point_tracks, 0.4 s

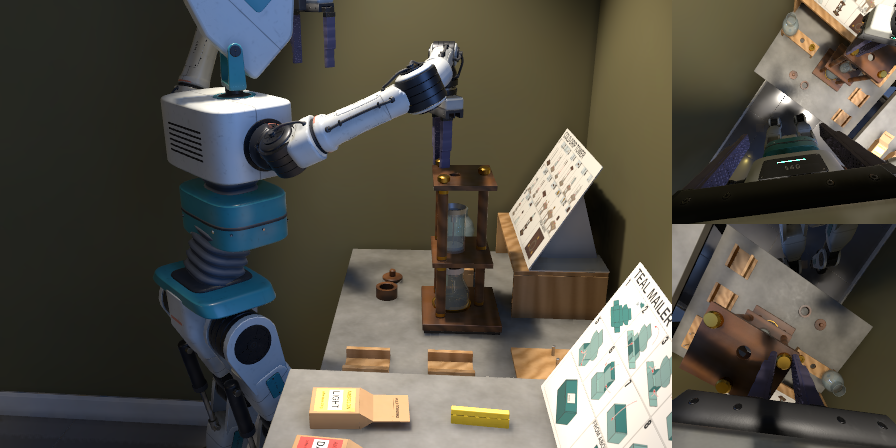R 261 -156 1710, 3 94 34, -30 -32 90, 27. L -58 -412 1735, 3 94 34, 61 25 -75, 128. Base. Camera 1555, -3 -94 -34
0: (441.5, 112.1, 1.669)
1: (444.5, 162.5, 1.689)
2: (436.3, 158.0, 1.731)
10: (309.9, 9.5, 1.694)
11: (329.7, 61.6, 1.680)
12: (295.5, 57.2, 1.791)
base: (0.000, 0.000, 0.000)

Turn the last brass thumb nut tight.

0: (441.7, 112.0, 1.669)
1: (437.4, 161.8, 1.697)
2: (443.7, 158.5, 1.724)
10: (310.0, 9.6, 1.695)
11: (329.8, 61.7, 1.680)
12: (295.6, 57.3, 1.792)
